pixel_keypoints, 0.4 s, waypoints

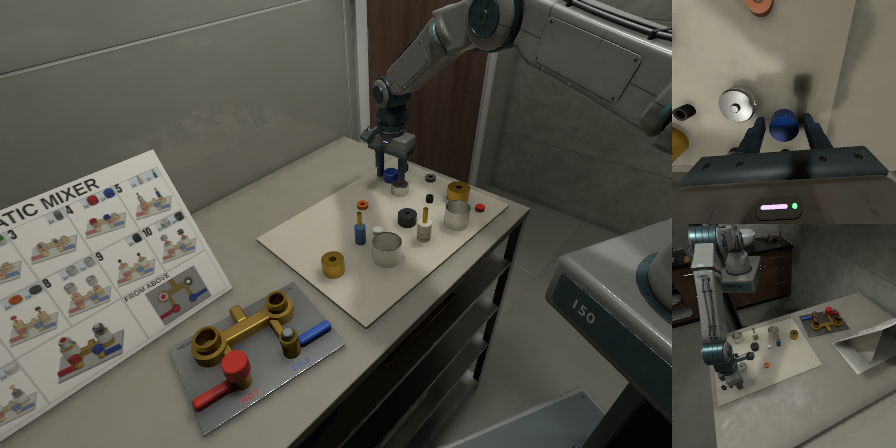R 144 -129 1023, 7 78 63, -76 -37 54, 54. Base. Camera 571, -8 -78 -62

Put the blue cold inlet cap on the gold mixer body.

R554364501559429512548423490 B500500500
